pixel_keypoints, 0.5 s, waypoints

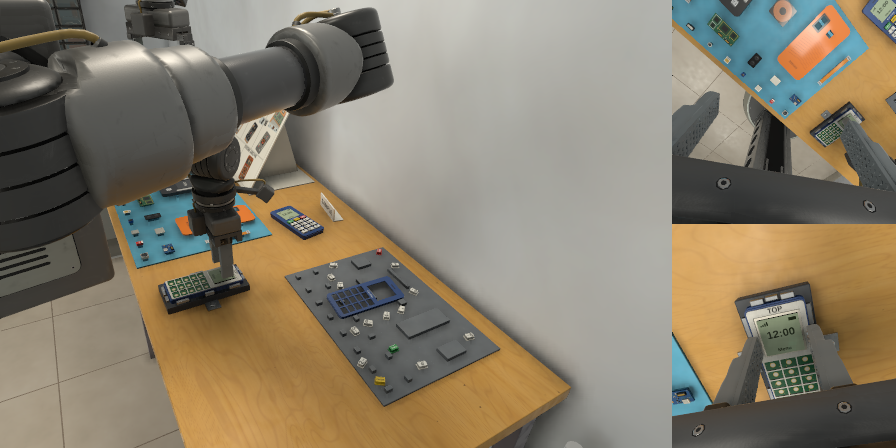R -204 70 810, -4 85 52, 51 46 -73, 41. L -324 -278 856, -5 86 51, 89 27 -36, 110. Base. Camera 1384, 5 -86 -51

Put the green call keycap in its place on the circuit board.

R450488425444570425456592436 L320176500 B500500500
